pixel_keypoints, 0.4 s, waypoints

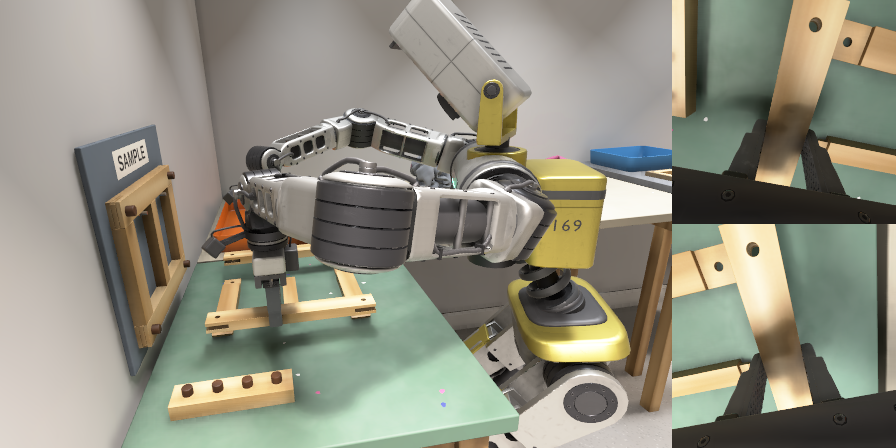R -142 63 939, 5 95 32, -16 -31 94, 35. L -101 147 686, 5 95 32, -15 -31 94, 35. Base. Camera 408, -5 -95 -32

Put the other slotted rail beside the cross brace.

R433479507439559512438548502 L434549513441641489440651537 B500500500
